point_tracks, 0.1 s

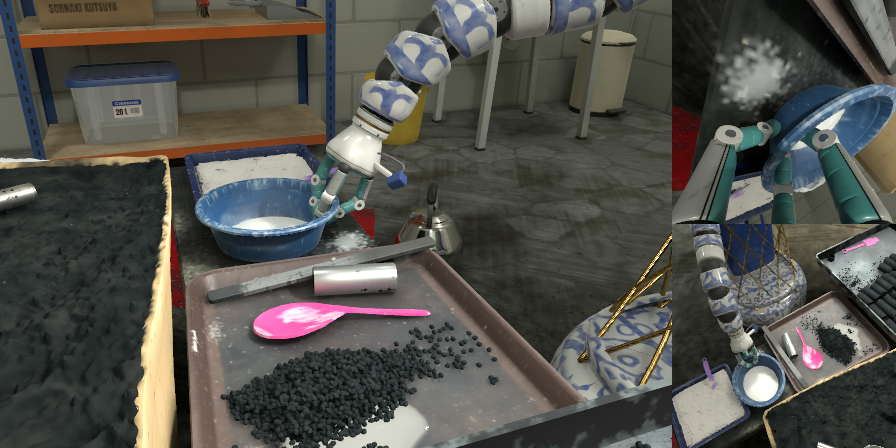R -24 -17 960, -49 83 27, -83 -35 -43, 0, tips 0 -13 145, 5 2 146, -4 0 146. Camera 454, 0 -89 -45
0: (357.5, 147.1, 0.928)
1: (325.4, 214.7, 0.965)
2: (314.8, 210.2, 0.956)
3: (0.000, -0.013, 0.145)
4: (0.005, 0.002, 0.146)
5: (-0.004, 0.000, 0.146)

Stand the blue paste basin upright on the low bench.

0: (357.0, 148.2, 0.928)
1: (325.0, 215.7, 0.965)
2: (314.3, 211.3, 0.956)
5: (-0.003, 0.001, 0.145)
